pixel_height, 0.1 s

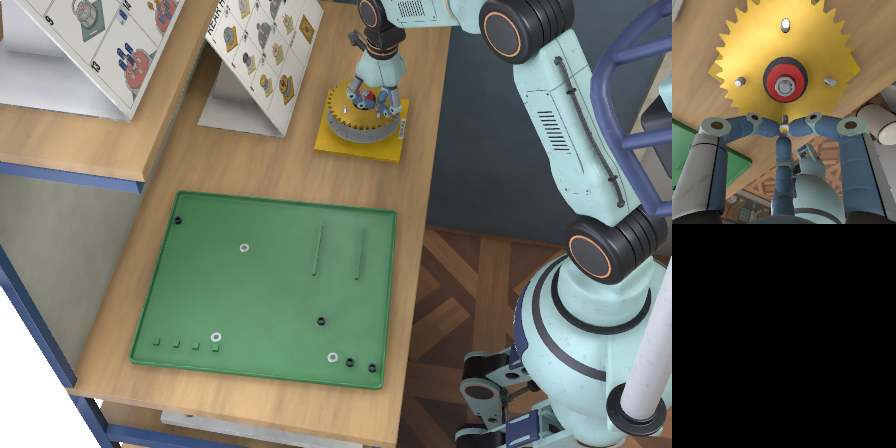R 97 1151 1141, 1 100 0, 100 -1 8, 13, tips 0 -14 132, 13 7 132, -12 7 132. Base. Camera 1255, 1 81 59, 100 -1 0

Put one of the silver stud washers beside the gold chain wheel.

R377107101500500500487t500502499i495497497m505497497 B500500500
